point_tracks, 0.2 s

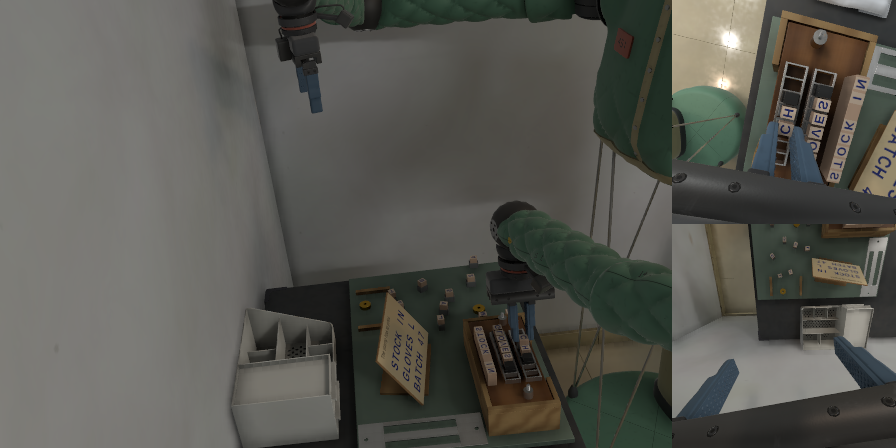R -49 -241 1268, 13 85 51, 21 48 -85, 110. L 341 199 1237, 13 94 31, -99 12 6, 15. Camera 961, -13 -85 -51
0: (298.8, 30.6, 1.206)
1: (303.0, 83.8, 1.323)
2: (315.7, 105.8, 1.212)
10: (517.9, 271.6, 1.200)
11: (511.6, 333.1, 1.238)
12: (531.0, 330.9, 1.236)

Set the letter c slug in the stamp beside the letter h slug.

0: (298.9, 30.5, 1.206)
1: (303.1, 83.8, 1.323)
2: (315.8, 105.7, 1.212)
10: (517.8, 274.9, 1.203)
11: (512.9, 335.8, 1.242)
12: (529.4, 334.0, 1.240)
